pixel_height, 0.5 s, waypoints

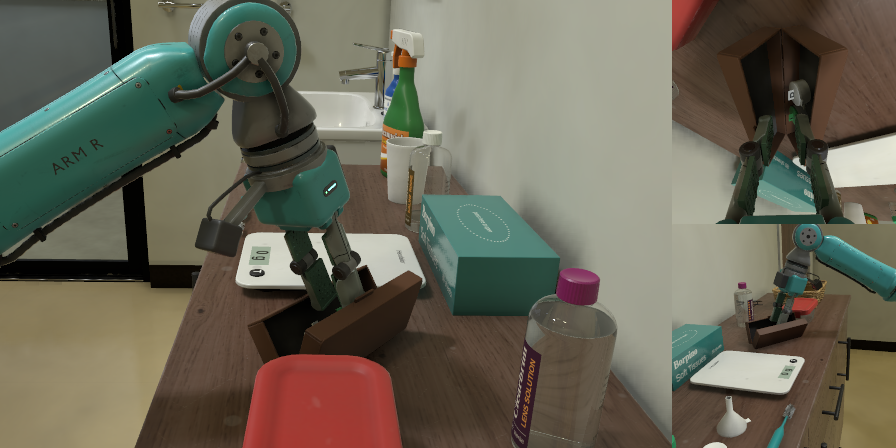R 8 257 539, 33 93 14, -78 19 59, 23. Camera 327, 1 33 94, 100 -3 0

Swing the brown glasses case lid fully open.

R320292063483501476532
